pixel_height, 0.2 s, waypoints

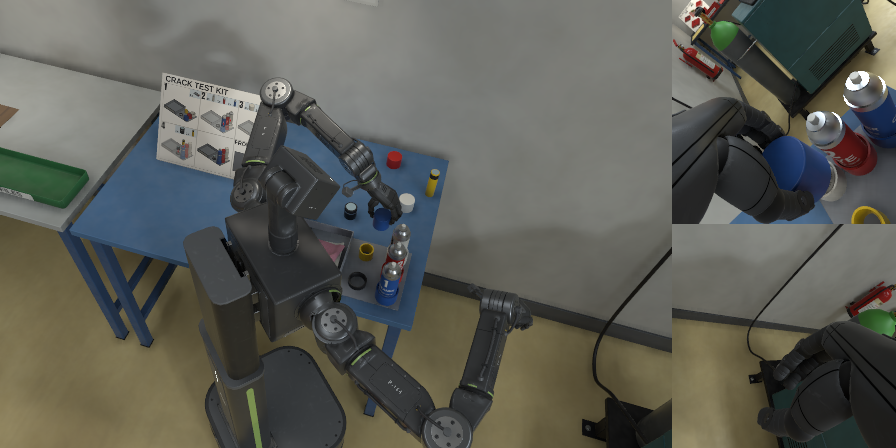R 482 1143 637, 0 100 0, 87 -1 50, 27, tips 13 20 104, 17 59 105, 3 59 105, -10 59 102, -23 61 92. L 195 1138 953, 0 100 1, -93 0 36, 41, tips 13 -13 104, 17 -68 105, 3 -67 105, -11 -62 102, -23 -64 91. Base. Camera 1356, 5 78 63, 100 -6 0

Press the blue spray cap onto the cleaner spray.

R504321213500500500501t500500500i500500500m500500500r500500500l500500500 L387231233499505500485t502475494i500516497m500510498r500500500l500500500 B500500500
